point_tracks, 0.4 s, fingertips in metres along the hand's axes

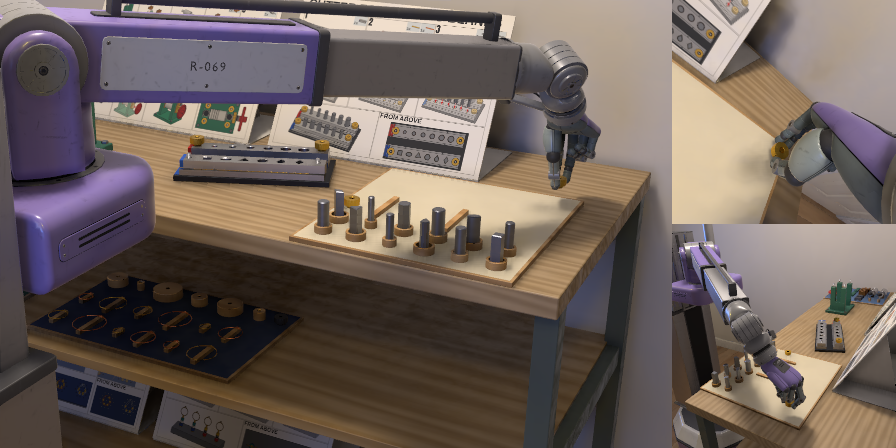R 357 -75 1752, -1 93 36, 45 -32 83, 19, tips 14 30 122, 23 64 123, 6 65 123, -8 29 66, -17 31 57. Base. Camera 626, 1 -93 -37
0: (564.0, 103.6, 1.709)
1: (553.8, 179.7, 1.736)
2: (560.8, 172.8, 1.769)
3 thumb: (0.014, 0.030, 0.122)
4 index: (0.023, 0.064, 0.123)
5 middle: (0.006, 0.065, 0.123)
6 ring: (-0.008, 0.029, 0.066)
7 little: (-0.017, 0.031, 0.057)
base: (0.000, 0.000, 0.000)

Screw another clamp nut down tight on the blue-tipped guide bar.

0: (562.1, 98.4, 1.707)
1: (553.3, 173.3, 1.740)
2: (557.4, 169.1, 1.761)
3 thumb: (0.016, 0.040, 0.119)
4 index: (0.023, 0.059, 0.122)
5 middle: (0.006, 0.061, 0.121)
6 ring: (-0.008, 0.029, 0.064)
7 little: (-0.016, 0.031, 0.058)
